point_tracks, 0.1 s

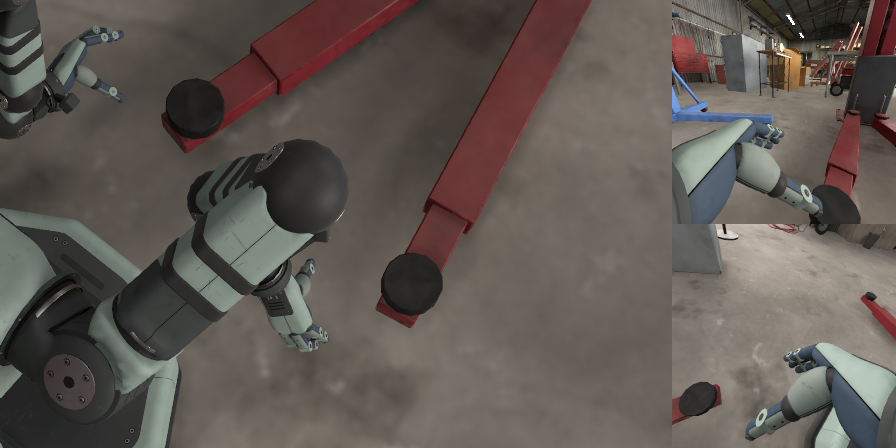R -28 103 1477, 33 -5 94, 14 99 1, 81, tips 13 -10 103, 18 89 104, 3 90 105, -11 90 102. L -337 -243 1723, 74 6 67, 7 98 -17, 81, tips 13 10 103, 18 -89 104, 3 -89 105, -11 -90 102. Camera 1876, 8 -31 -95
0: (279.6, 313.1, 1.364)
1: (308.7, 263.4, 1.476)
2: (319.5, 338.9, 1.477)
3: (0.013, -0.010, 0.103)
4: (0.018, 0.089, 0.104)
5: (0.003, 0.090, 0.105)
6: (-0.011, 0.090, 0.102)
10: (44.7, 52.4, 1.643)
11: (117.5, 96.4, 1.715)
12: (114.9, 33.6, 1.732)
13: (0.013, 0.010, 0.103)
14: (0.018, -0.089, 0.104)
15: (0.003, -0.089, 0.105)
16: (-0.011, -0.090, 0.102)

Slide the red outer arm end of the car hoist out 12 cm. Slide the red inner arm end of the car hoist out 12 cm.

0: (279.9, 313.0, 1.364)
1: (309.0, 263.4, 1.477)
2: (319.8, 338.8, 1.478)
10: (45.0, 52.5, 1.644)
11: (117.7, 96.4, 1.716)
12: (115.2, 33.6, 1.732)
